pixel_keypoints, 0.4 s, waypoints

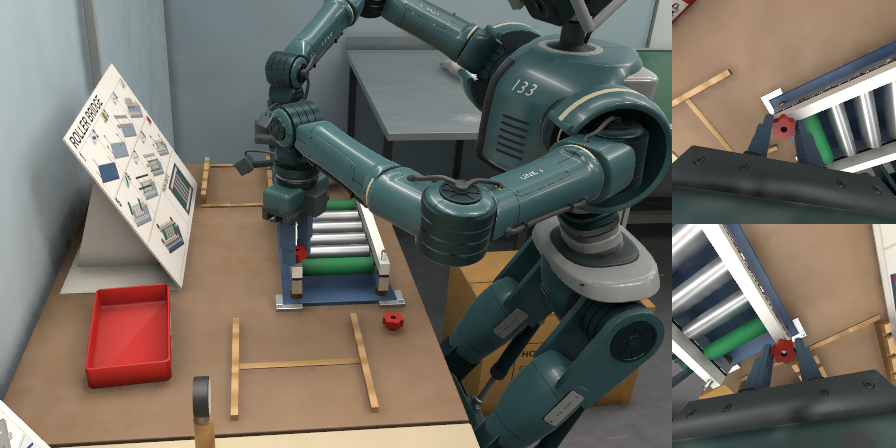R -94 -88 1394, -3 89 45, -99 -10 13, 31. L -62 43 1138, -3 89 46, 53 -37 76, 30. Base. Camera 647, 3 -89 -45

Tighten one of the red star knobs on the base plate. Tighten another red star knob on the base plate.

R450340500467428509433432491 L460434499463524508457555490 B500500500
